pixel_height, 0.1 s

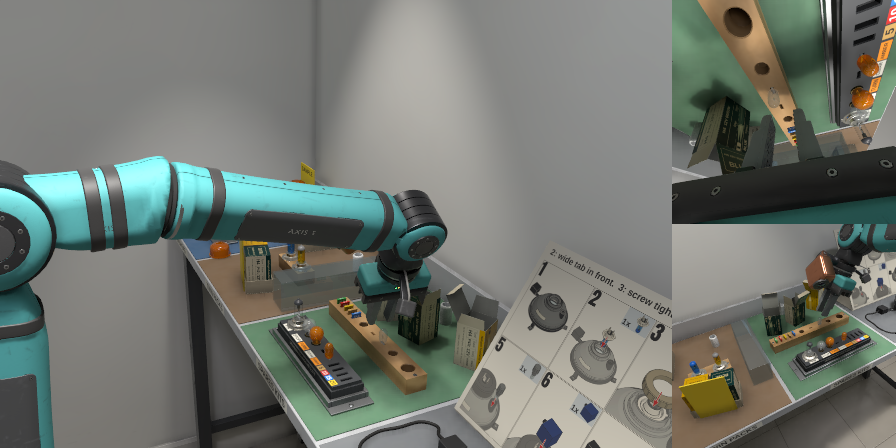R 85 545 980, -15 90 41, -94 0 -34, 22. Camera 636, 1 36 93, 100 -2 0

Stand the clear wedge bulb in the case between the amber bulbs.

R384320075500493500500
